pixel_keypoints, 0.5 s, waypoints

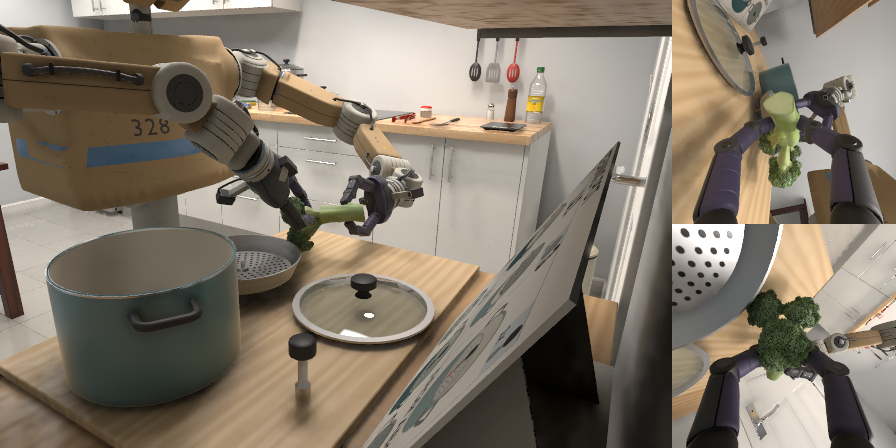R -49 -21 802, 42 42 80, -22 -81 54, 11, tips 0 -16 146, 0 12 146. L 23 -20 829, -52 25 -82, -19 -97 -17, 21, tips 0 20 146, 0 -17 147. Base. Camera 341, 2 -95 -32

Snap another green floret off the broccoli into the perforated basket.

R440430510477490513475476506t500513495i500482492 L545462502514471504517493501t500468483i500541472 B500501500
